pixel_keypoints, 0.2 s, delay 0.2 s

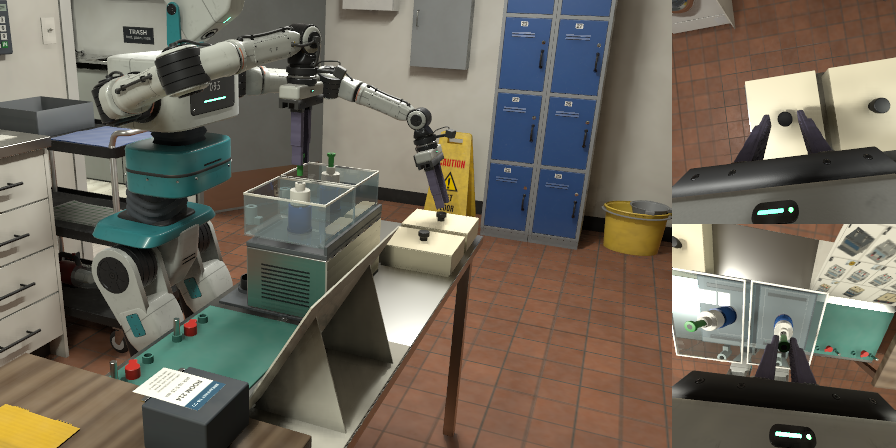R -80 -147 1497, -4 95 31, -39 28 -88, 19. L 320 -67 2018, 29 94 18, -39 28 -88, 50. Base. Camera 687, 3 -95 -32

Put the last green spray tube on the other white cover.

R465328502466406497462409508 L594409500601470500607461500 B500500500
